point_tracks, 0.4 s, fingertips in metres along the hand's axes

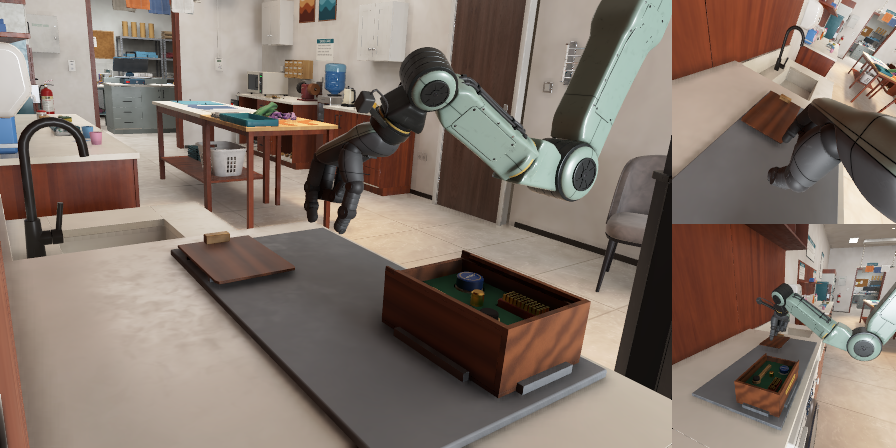R -14 -12 844, -23 97 11, -63 -23 74, 32, tips 19 21 149, 20 92 150, 8 52 89, -13 48 79. Base. Camera 371, 4 -96 -28
0: (343.2, 142.1, 0.831)
1: (336.1, 219.5, 0.825)
2: (316.3, 212.3, 0.863)
3 thumb: (0.019, 0.021, 0.149)
4 index: (0.020, 0.092, 0.150)
5 middle: (0.008, 0.052, 0.089)
6 ring: (-0.013, 0.048, 0.079)
base: (0.000, 0.000, 0.000)

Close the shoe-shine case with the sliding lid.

0: (308.5, 141.9, 0.866)
1: (314.2, 217.0, 0.866)
2: (285.2, 210.4, 0.899)
3 thumb: (0.019, 0.014, 0.149)
4 index: (0.020, 0.098, 0.150)
5 middle: (0.007, 0.052, 0.089)
6 ring: (-0.013, 0.048, 0.080)
